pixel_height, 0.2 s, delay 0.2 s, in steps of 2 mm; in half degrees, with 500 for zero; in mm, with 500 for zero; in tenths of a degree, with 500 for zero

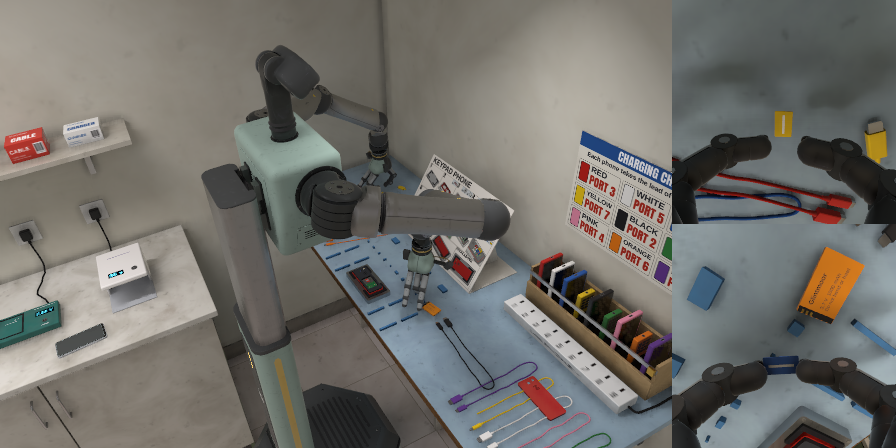R 149 1162 1229, -1 100 0, -42 -1 -91, 19, tips 0 -21 129, 23 94 136, 0 16 130, -23 94 136. L 67 1188 1858, 1 100 2, 91 -2 41, 17, tips 0 18 129, 23 -102 129, 0 -16 130, -23 -103 129. Base. Camera 2066, -6 59 81, 99 10 0

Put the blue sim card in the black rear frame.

R403283452501466500485t500502499m500498498r500500500 L381187439500500500501t500500500i500500500m500500500r500500500 B500500500
